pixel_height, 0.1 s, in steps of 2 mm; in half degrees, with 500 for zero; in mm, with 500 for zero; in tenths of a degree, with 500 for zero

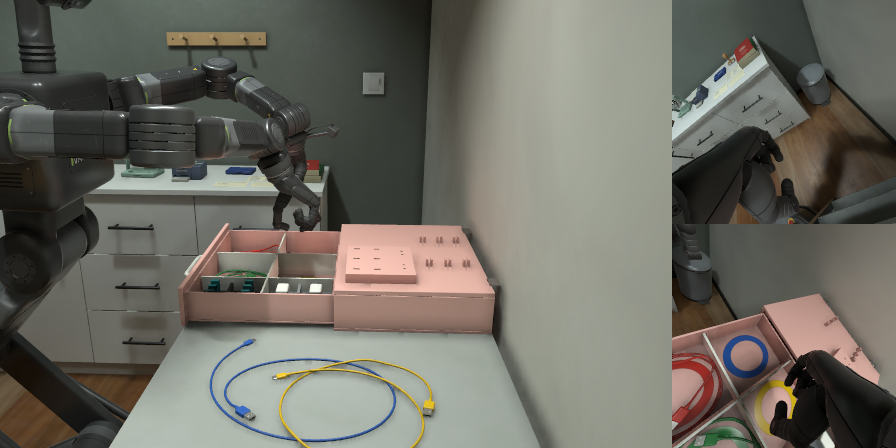R -91 405 1187, -17 98 -7, 91 19 37, 11, tips 17 28 106, 17 66 108, 6 43 74, -10 40 66, -22 39 60. L -97 405 1483, 1 98 -21, 6 -21 -98, 15, tips 17 -26 106, 17 -68 108, 7 -44 74, -10 -40 66, -21 -40 59. Base. Camera 1324, 0 31 95, 100 0 0

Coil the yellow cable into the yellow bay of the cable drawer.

R310237461499523500501t500500500i500499500m500500500l500500500 L296202460500500500501t500500500i500500500m500500500r500500500l500500500 B500500500
